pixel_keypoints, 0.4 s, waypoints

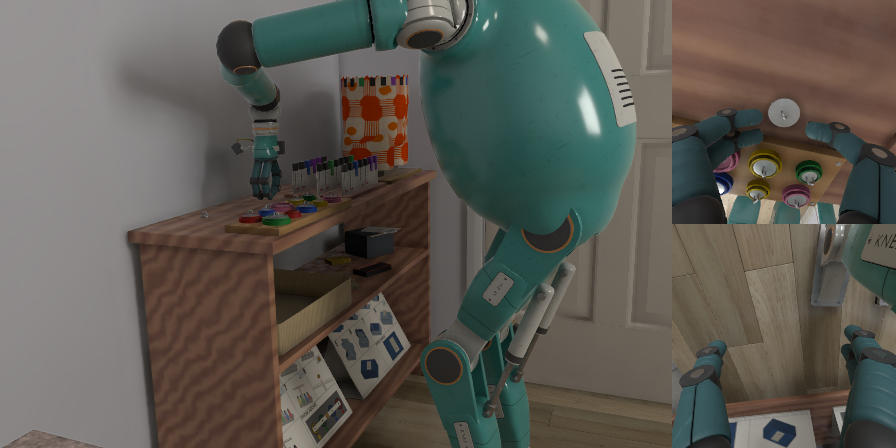R 400 374 1721, 3 98 20, -51 18 -84, 126, tips 0 -75 146, 12 74 147, -12 74 147. L -156 -61 1533, 3 98 20, 23 -20 95, 42, tips 0 30 129, 12 -29 131, -12 -29 131. Base. Camera 995, -3 -98 -20

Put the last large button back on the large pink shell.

R651645500i500500500m500500500 L431401503437473501430480505t500500500i500500500m500500500 B500500500
